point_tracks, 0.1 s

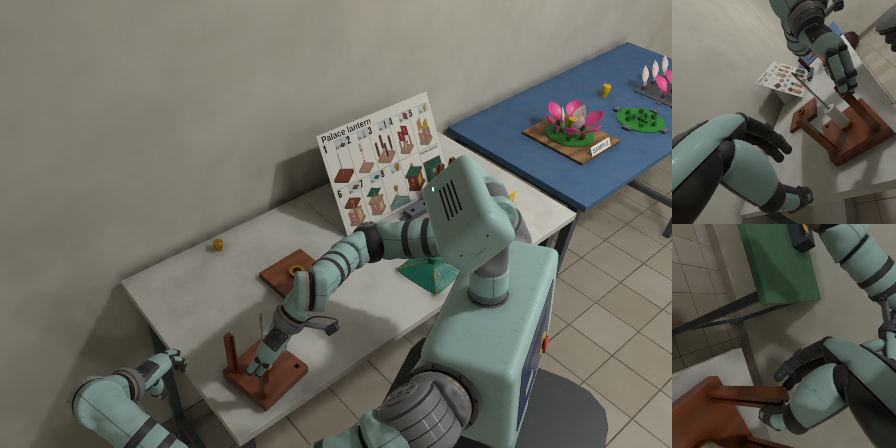R -146 286 1231, -29 54 79, -57 56 -60, 28, tips 12 19 104, 18 60 105, 3 60 105. L -311 298 1155, 12 51 85, -39 82 -43, 40, tips 13 -13 104, 18 -65 105, 4 -66 105. Base. Camera 1167, 2 -75 -66
0: (275.5, 341.0, 1.136)
1: (270.6, 355.8, 1.245)
2: (255.3, 372.4, 1.216)
3: (0.012, 0.019, 0.104)
4: (0.018, 0.060, 0.105)
5: (0.003, 0.060, 0.105)
10: (147.5, 359.7, 1.053)
11: (163.9, 394.1, 1.143)
12: (179.6, 365.0, 1.168)
13: (0.013, -0.013, 0.104)
14: (0.018, -0.065, 0.105)
15: (0.004, -0.066, 0.105)
base: (0.000, 0.000, 0.000)

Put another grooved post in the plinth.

0: (280.0, 332.3, 1.116)
1: (275.2, 347.7, 1.226)
2: (258.9, 365.0, 1.196)
3: (0.012, 0.018, 0.104)
4: (0.018, 0.061, 0.105)
5: (0.003, 0.061, 0.105)
10: (147.5, 359.5, 1.053)
11: (163.9, 393.9, 1.142)
12: (179.6, 364.9, 1.168)
14: (0.018, -0.066, 0.105)
15: (0.004, -0.065, 0.105)
